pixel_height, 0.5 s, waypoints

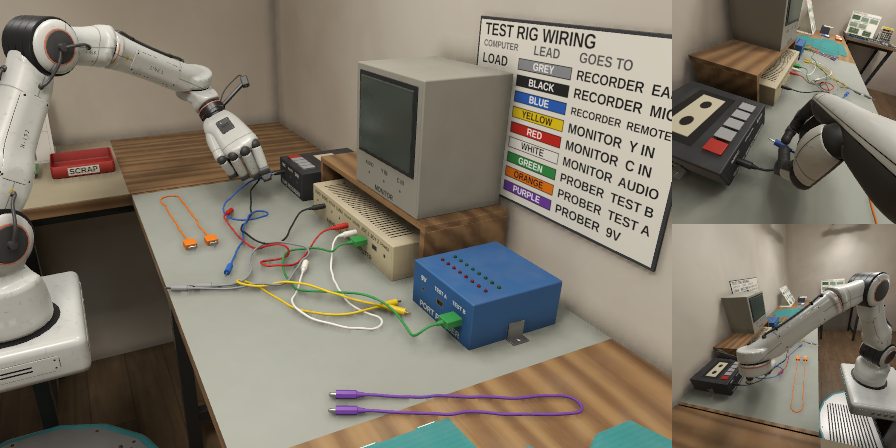R -179 475 1358, 38 91 17, 41 0 -91, 0, tips 24 54 154, 26 79 156, 9 64 89, -15 61 80, -31 59 72. Base. Camera 519, 0 40 92, 100 0 0

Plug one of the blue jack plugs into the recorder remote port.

R274181032501495500500t506519490i504482489m500500499r500500500l500500500
